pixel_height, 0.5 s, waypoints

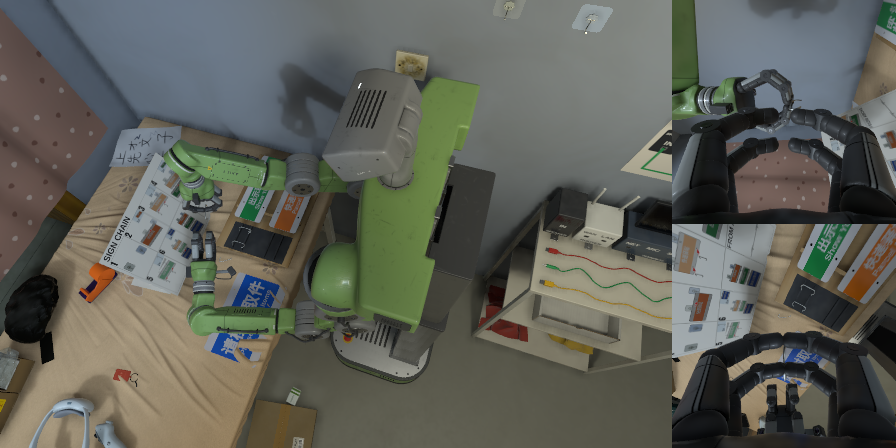R -477 1086 586, -14 99 -1, 98 14 14, 0, tips 18 -7 130, 18 6 130, -18 7 130, -18 -7 130. L -466 1081 496, -6 -16 99, -22 96 14, 11, tips 18 13 130, 18 -13 131, -18 -13 131, -18 13 131. Base. Camera 1416, -6 90 43, 100 7 0

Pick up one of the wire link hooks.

R205205329t500501500i500498499m500498499r500502499 L204230334500484567499t500500500i500500500m500500500r500500500 B500500500
